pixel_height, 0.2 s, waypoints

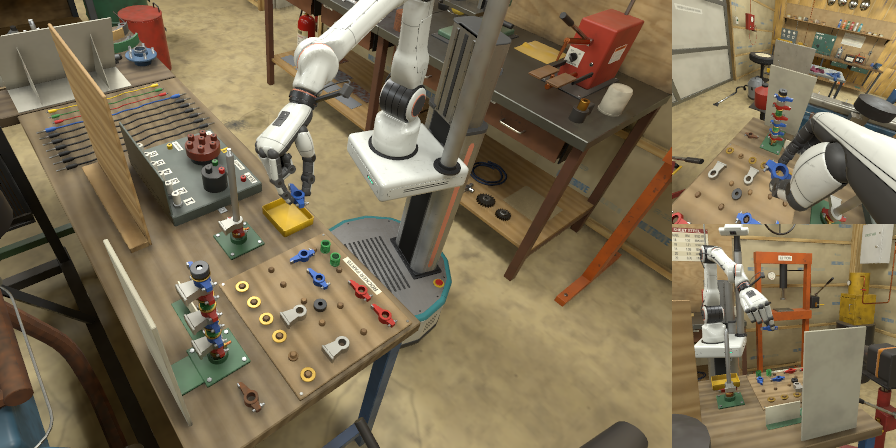R -38 682 777, 24 92 -31, -78 0 -63, 13, tips 22 42 177, 22 88 179, 9 64 89, -15 60 80, -31 60 72. Base. Camera 983, 5 71 71, 100 -8 0

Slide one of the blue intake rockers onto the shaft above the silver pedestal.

R279173331501501500487t501513497i502487497m500500500r500500501l501500500 B500500500
